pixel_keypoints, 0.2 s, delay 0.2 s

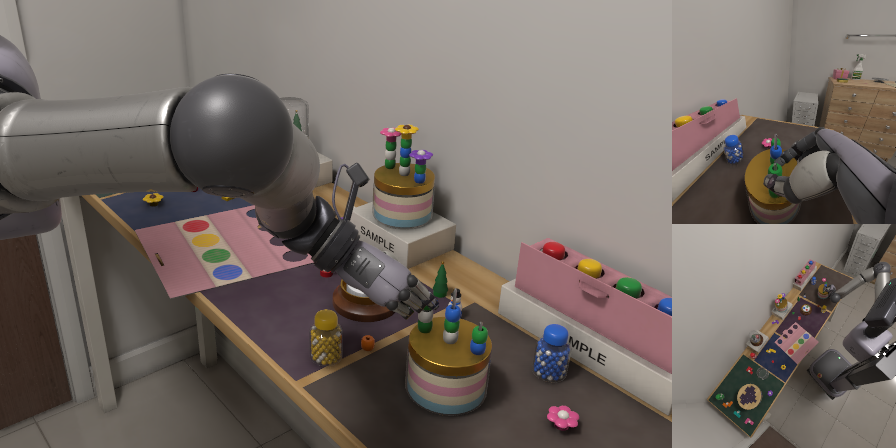R 107 90 861, 62 45 64, 50 41 -77, 5, tips 14 26 104, 14 51 106, 6 37 52, -8 36 47. Base. Camera 609, 1 -88 -47

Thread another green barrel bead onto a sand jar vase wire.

R527549500578601503594621497t500494500i501505500m500500501r500500500 B500500500
